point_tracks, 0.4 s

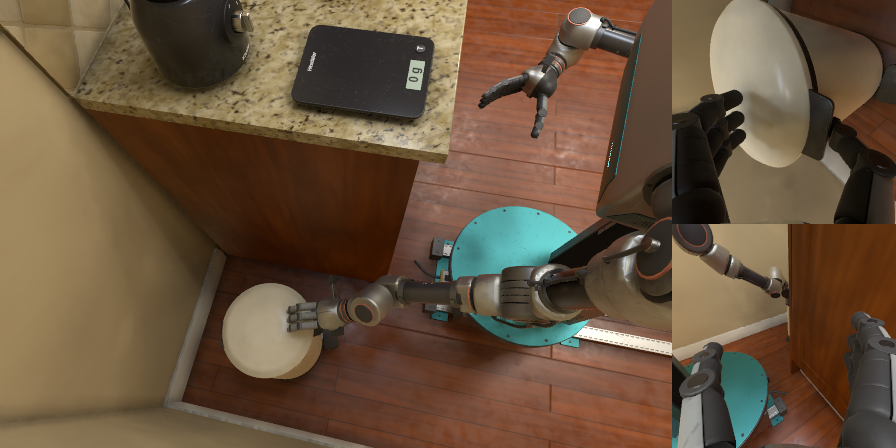R 433 -270 1018, -66 75 -8, -74 -62 25, 126, tips 0 -75 145, 23 74 147, 0 74 147, -23 74 147. L -78 257 1088, -68 31 66, 73 21 65, 83, tips 0 51 145, 23 -49 147, 0 -49 147, -23 -49 147. Base. Camera 1477, -5 -37 -93
0: (539.4, 78.9, 1.027)
1: (534.8, 130.7, 0.999)
2: (485.0, 97.8, 1.036)
3: (0.000, -0.075, 0.145)
4: (0.023, 0.074, 0.147)
5: (0.000, 0.074, 0.147)
6: (-0.023, 0.074, 0.147)
10: (336.7, 312.3, 1.009)
11: (320.2, 321.0, 1.122)
12: (290.2, 318.8, 1.055)
13: (0.000, 0.051, 0.145)
14: (0.023, -0.049, 0.147)
15: (0.000, -0.049, 0.147)
16: (-0.023, -0.049, 0.147)
base: (0.000, 0.000, 0.000)

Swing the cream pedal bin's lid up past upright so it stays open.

0: (539.5, 79.0, 1.027)
1: (534.9, 130.7, 1.000)
2: (485.0, 97.8, 1.036)
10: (335.0, 310.4, 0.982)
11: (318.3, 319.5, 1.095)
12: (287.4, 317.1, 1.028)
14: (0.023, -0.050, 0.147)
15: (0.000, -0.050, 0.147)
16: (-0.023, -0.050, 0.147)
